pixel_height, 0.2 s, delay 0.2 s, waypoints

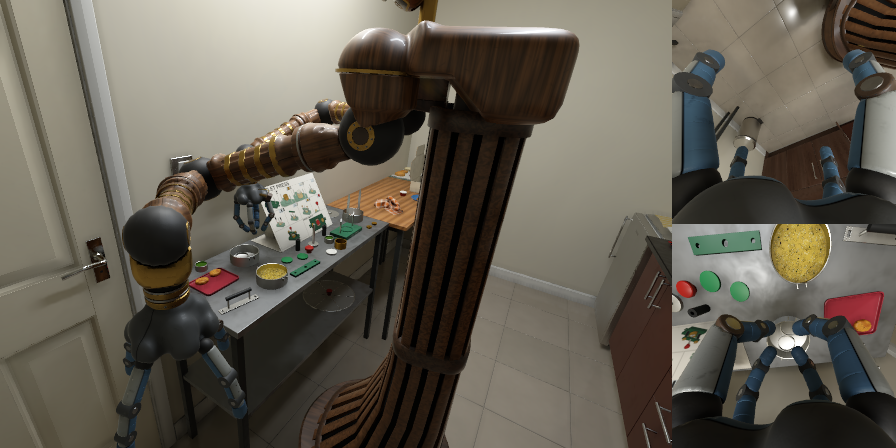R -285 554 1202, 9 99 -5, -99 8 -8, 41, tips 0 -30 179, 30 0 179, 0 30 179, -30 0 179. L -228 491 407, 0 100 0, 32 0 95, 195, tips 0 110 179, 110 0 179, 0 -110 179, -110 0 179. Base. Camera 731, 3 40 92, 100 -6 0

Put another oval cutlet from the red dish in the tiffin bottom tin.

R231234170498499499500t500500500i500500500m500499500r500500500 L182385240500500500500 B500500500
